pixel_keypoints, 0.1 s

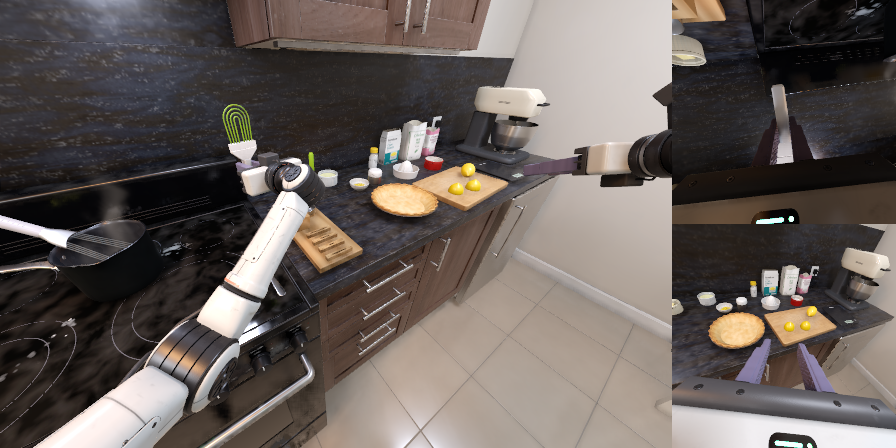R 474 -124 513, -5 -12 99, 100 -3 5, 50. L -232 -149 580, -68 -31 67, -73 39 -56, 19. Base. Head -6 35. Camera 432, 0 -82 -57

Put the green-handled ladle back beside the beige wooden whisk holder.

R770406500690419500719418500 L432424499406415509413411491 B500500449
